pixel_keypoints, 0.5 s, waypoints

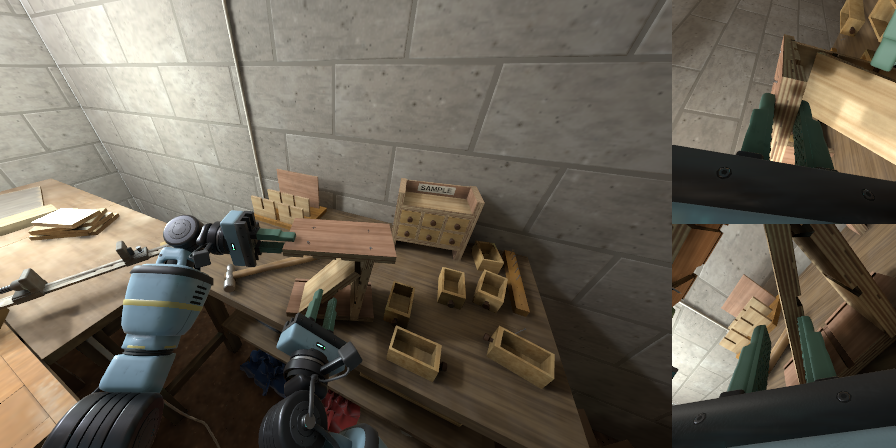R -23 159 467, 16 -52 84, 77 60 22, 26. L -94 37 456, 100 6 -4, -2 82 57, 18. Base. Head -4 35. Camera 1331, 0 -82 -57

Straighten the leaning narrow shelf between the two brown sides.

R483703520481604505502623518 L396520501454531490452520512 B500500500 E501500
